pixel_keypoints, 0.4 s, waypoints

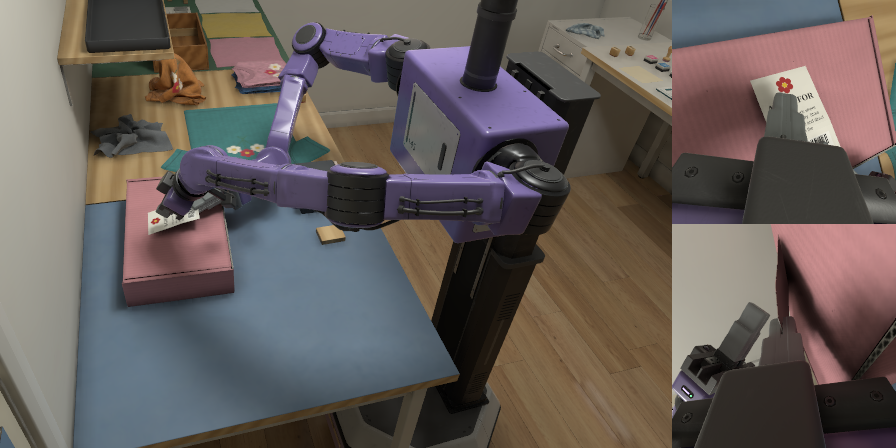R -309 -40 1249, -77 50 -39, 12 72 68, 0. L -362 -30 1189, -59 35 73, 22 -79 57, 0. Base. Camera 896, 7 -76 -64

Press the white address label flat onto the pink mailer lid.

R407439504362472506363480503 L345445514326472513322483513 B500500500
